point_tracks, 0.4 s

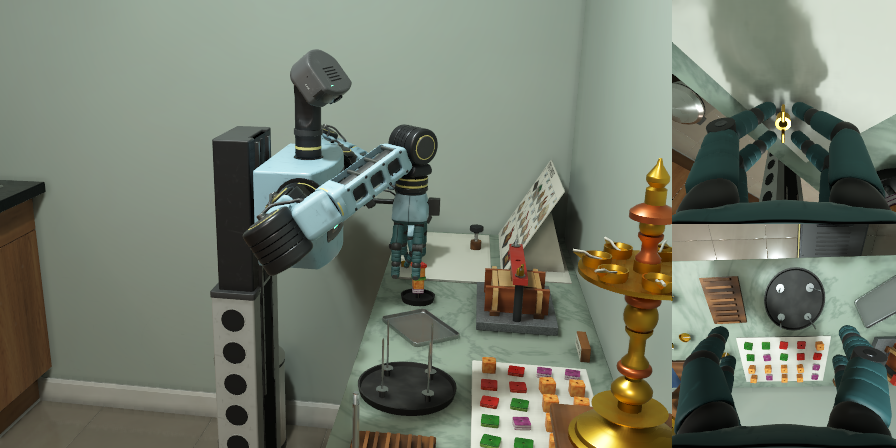R 138 68 1441, 0 96 29, 19 -28 94, 112, tips 19 -66 131, 19 66 131, -19 66 131, -19 -66 131. L 208 106 2237, 0 96 29, 63 23 -74, 16, tips 19 16 131, 19 -16 131, -19 -16 131, -19 16 131. Base. Camera 776, 0 -96 -29
0: (410.2, 197.6, 1.406)
1: (404.6, 271.2, 1.379)
2: (411.6, 248.2, 1.503)
3: (0.019, -0.066, 0.131)
4: (0.019, 0.066, 0.131)
5: (-0.019, 0.066, 0.131)
6: (-0.019, -0.066, 0.131)
10: (407.4, 219.9, 2.202)
11: (410.5, 260.8, 2.224)
12: (401.9, 257.6, 2.251)
13: (0.019, 0.016, 0.131)
14: (0.019, -0.016, 0.131)
15: (-0.019, -0.016, 0.131)
16: (-0.019, 0.016, 0.131)
base: (0.000, 0.000, 0.000)

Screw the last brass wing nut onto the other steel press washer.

0: (410.1, 197.6, 1.406)
1: (404.5, 271.2, 1.379)
2: (411.5, 248.2, 1.503)
10: (407.4, 219.9, 2.202)
11: (409.2, 260.3, 2.228)
12: (403.3, 258.1, 2.247)
13: (0.019, 0.010, 0.131)
14: (0.019, -0.011, 0.131)
15: (-0.019, -0.011, 0.131)
16: (-0.019, 0.009, 0.131)
